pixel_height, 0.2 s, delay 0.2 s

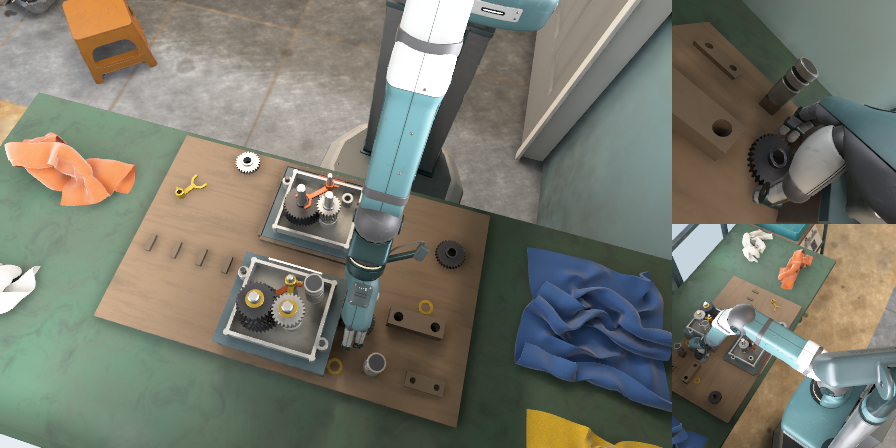R 66 820 167, 0 100 0, -28 0 -96, 72, tips 15 3 124, 24 90 125, 7 90 125. Base. Camera 858, 3 92 40, 100 -3 0

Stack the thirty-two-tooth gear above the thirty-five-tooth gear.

R357318031500500500499t500502500i500498500m500498500 B500500500
